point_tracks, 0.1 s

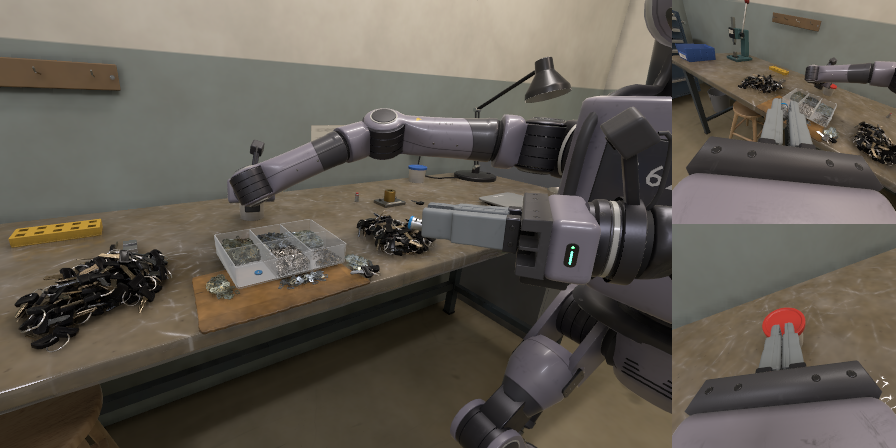R -205 -73 814, -24 -2 97, 97 -5 24, 6. L 102 -4 336, -88 -12 46, 48 -29 83, 11. Camera 303, 3 -93 -35
0: (250.5, 189.1, 0.697)
1: (245.3, 193.2, 0.811)
2: (256.1, 192.8, 0.817)
10: (582.3, 235.6, 0.280)
11: (439.7, 215.2, 0.349)
12: (432.7, 223.8, 0.324)

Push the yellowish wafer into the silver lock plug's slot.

0: (250.4, 183.1, 0.691)
1: (245.1, 188.1, 0.805)
2: (256.3, 187.8, 0.811)
10: (578.3, 249.5, 0.287)
11: (442.3, 226.8, 0.362)
12: (435.9, 232.1, 0.346)
